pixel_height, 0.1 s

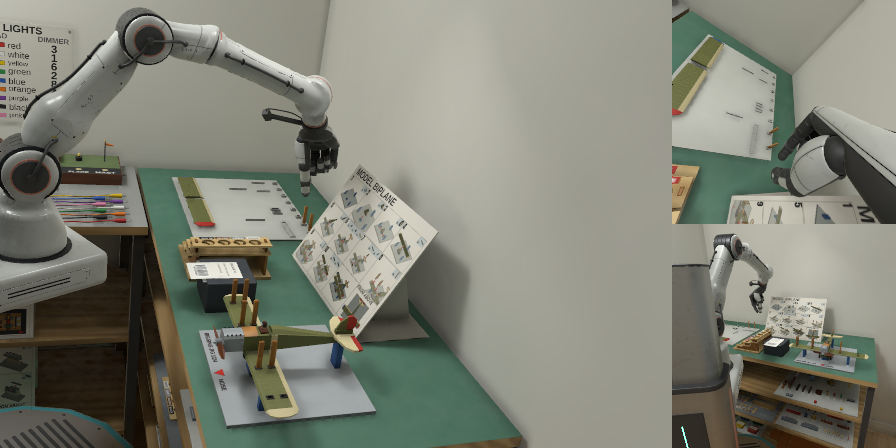R 18 615 1728, 10 99 -9, 8 8 99, 5, tips 22 48 177, 22 85 178, 9 62 105, -14 57 94, -31 56 85. Base. Camera 793, 6 38 92, 99 -16 0

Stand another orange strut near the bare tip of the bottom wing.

R307182177508487490501t500499500i500500500m500500500l500500500 B500500500
